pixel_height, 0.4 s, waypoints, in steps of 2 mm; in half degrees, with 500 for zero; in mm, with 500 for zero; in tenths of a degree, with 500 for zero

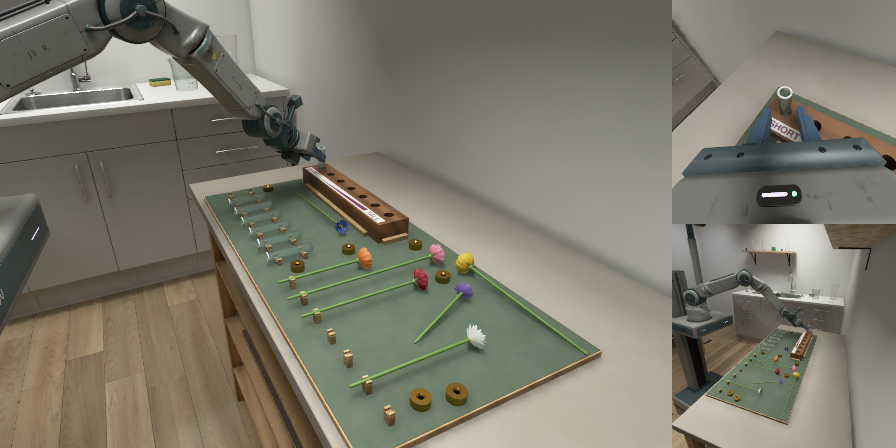R -65 359 1129, 45 58 68, 85 -5 -52, 36. Base. Camera 1273, -1 44 90, 100 2 0

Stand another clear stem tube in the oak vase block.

R295153467465456470500 B500500500
